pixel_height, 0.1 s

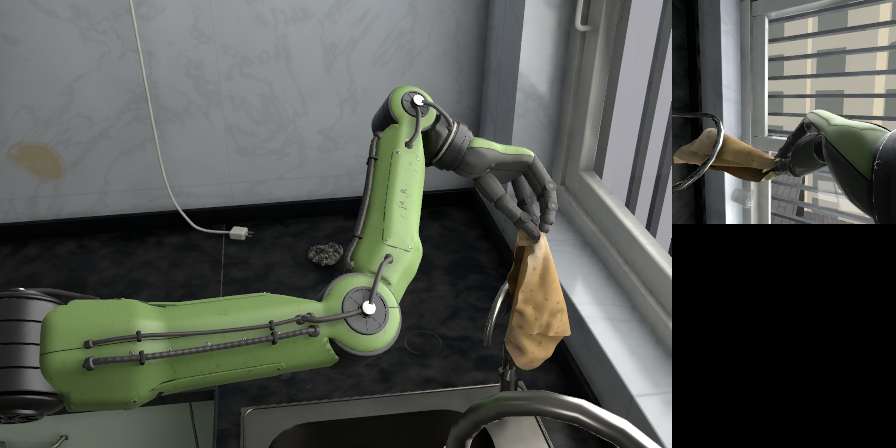R 245 506 847, 46 64 -61, 81 -3 58, 0, tips 15 40 126, 22 50 125, 4 48 127, -12 47 122. Camera 883, -1 51 86, 100 3 0

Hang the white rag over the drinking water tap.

R510228363500495500500t501514496i498491497m501495497r500501500
